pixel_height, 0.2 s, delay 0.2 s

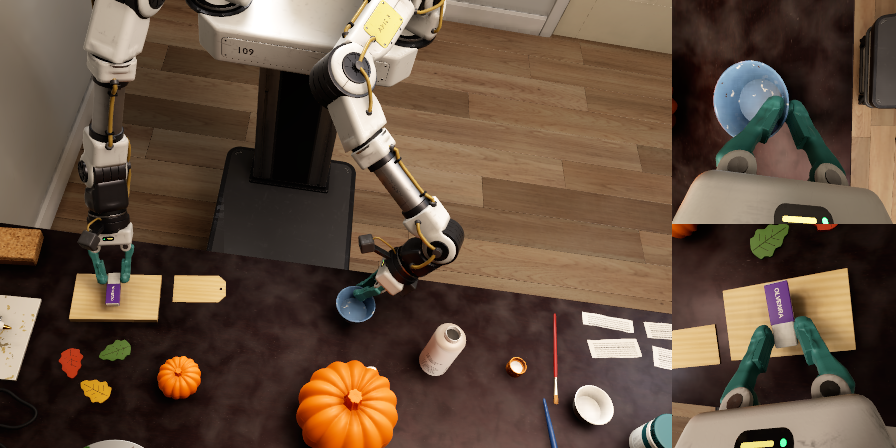R -244 1075 564, 8 79 -60, -99 -1 -15, 20. L 201 1072 562, -56 82 -11, 31 33 89, 2. Camera 1126, 12 83 55, 99 -14 0

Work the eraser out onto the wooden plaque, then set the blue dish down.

R113279035497500501524 L362290054500500500498
